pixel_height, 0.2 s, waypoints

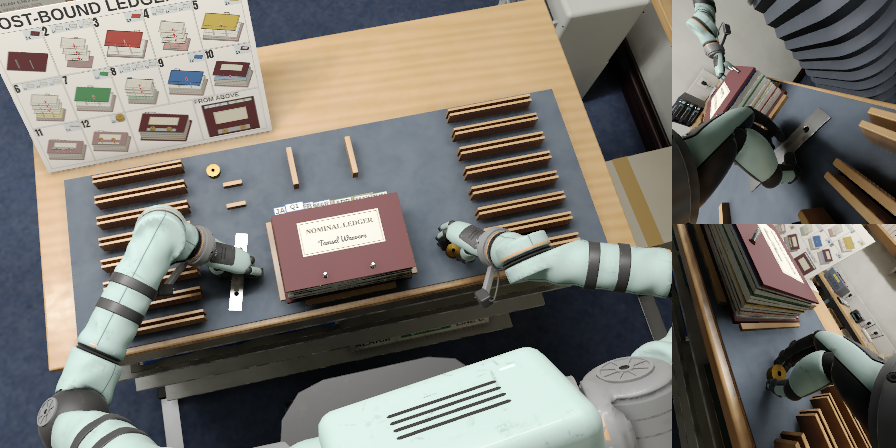R 216 1111 336, 0 100 0, -67 0 74, 19, tips 13 24 104, 20 55 105, 6 55 105. L -161 1127 295, 0 100 -1, -100 0 4, 9, tips 15 -24 90, 15 -54 91, 5 -37 56. Base. Camera 1132, 1 95 33, 100 -1 0

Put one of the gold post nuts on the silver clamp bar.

R453248029500500500485t500505499i500498500m500496499 L237273010500500500491t500498499i501504499m500500499
